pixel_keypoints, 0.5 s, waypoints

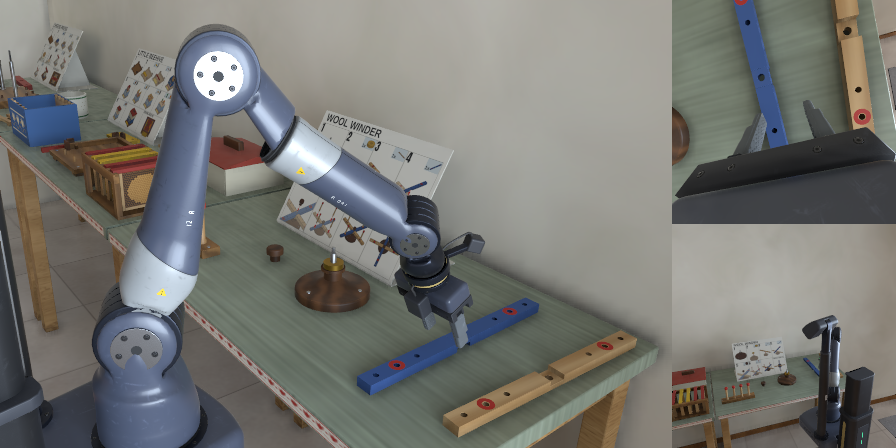R 173 168 1051, 29 74 61, 65 32 -69, 56. Base. Camera 625, 3 -92 -38

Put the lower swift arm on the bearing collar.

R677630466670691468709726462 B500500500
